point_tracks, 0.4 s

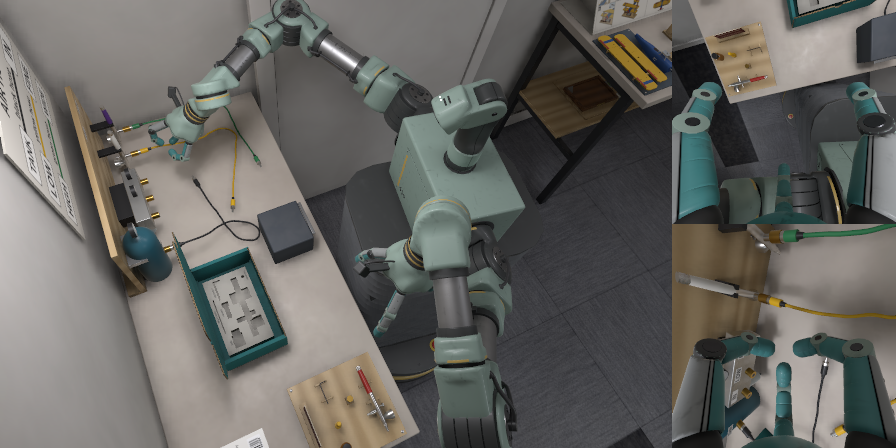R -441 -202 1256, -66 41 63, 75 24 62, 23, tips 0 -20 133, 17 10 133, -17 10 132. L 101 123 887, -22 50 84, -65 -71 25, 142, tips 0 82 147, 71 -41 147, -71 -41 147. Base. Camera 1166, 6 -47 -88
0: (187.4, 120.6, 1.180)
1: (158.1, 142.9, 1.243)
2: (174.1, 148.4, 1.269)
3: (0.000, -0.020, 0.133)
4: (0.017, 0.010, 0.133)
5: (-0.017, 0.010, 0.132)
10: (412.6, 261.7, 0.787)
11: (360.3, 257.8, 0.908)
12: (420.3, 323.4, 0.867)
13: (0.000, 0.082, 0.147)
14: (0.071, -0.041, 0.147)
15: (-0.071, -0.041, 0.147)
base: (0.000, 0.000, 0.000)

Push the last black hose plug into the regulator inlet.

0: (193.9, 137.4, 1.159)
1: (167.9, 149.9, 1.239)
2: (182.9, 158.9, 1.259)
4: (0.016, 0.010, 0.133)
5: (-0.018, 0.010, 0.133)
10: (412.8, 261.5, 0.787)
11: (360.4, 257.6, 0.908)
12: (420.4, 323.3, 0.867)
